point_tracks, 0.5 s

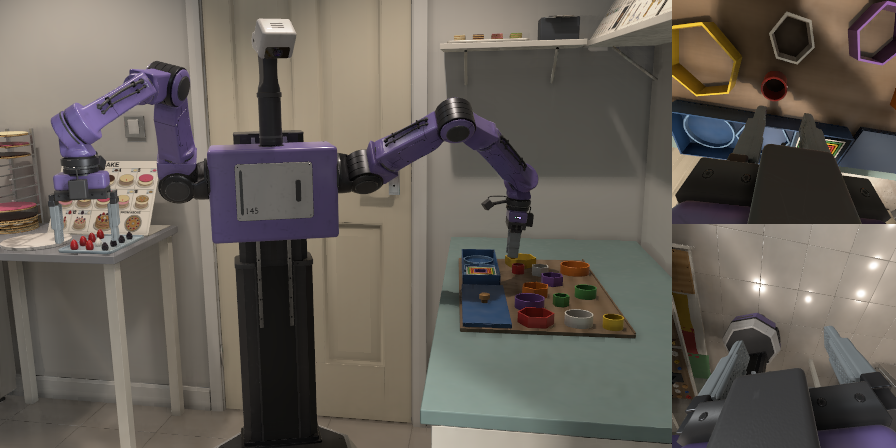R -486 22 1334, 2 98 20, -99 5 -14, 94. L 506 78 1960, -6 98 21, -17 20 -97, 43. Camera 1344, -2 -98 -20
0: (80.3, 173.1, 1.310)
1: (116.5, 232.5, 1.342)
2: (55.9, 235.6, 1.326)
10: (516.2, 209.3, 1.935)
11: (512.1, 252.8, 1.930)
12: (510.3, 247.6, 1.991)

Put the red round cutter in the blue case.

0: (80.5, 173.1, 1.310)
1: (116.6, 232.5, 1.342)
2: (56.0, 235.6, 1.326)
10: (519.1, 210.1, 1.950)
11: (518.8, 253.5, 1.944)
12: (516.9, 248.2, 2.005)
